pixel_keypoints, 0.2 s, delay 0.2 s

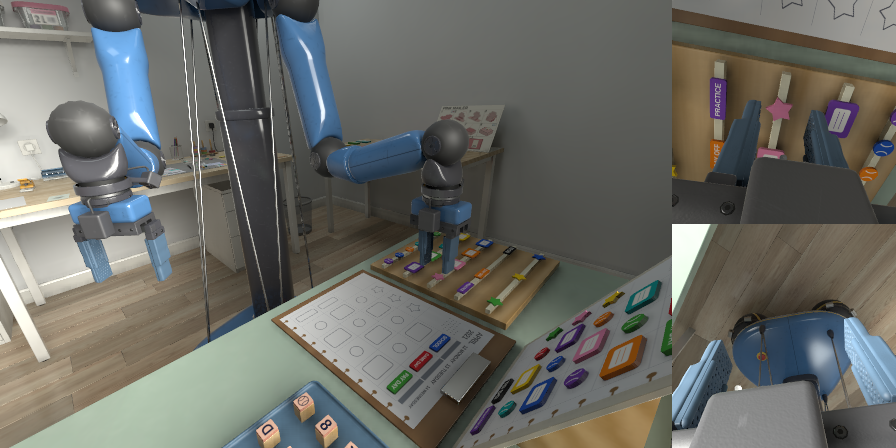R -332 78 518, 5 93 37, -100 3 6, 94. L 194 72 611, 6 93 36, -67 -23 70, 38. Base. Camera 362, -5 -93 -37

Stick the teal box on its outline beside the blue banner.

L612445638596519626620529634 B500500500
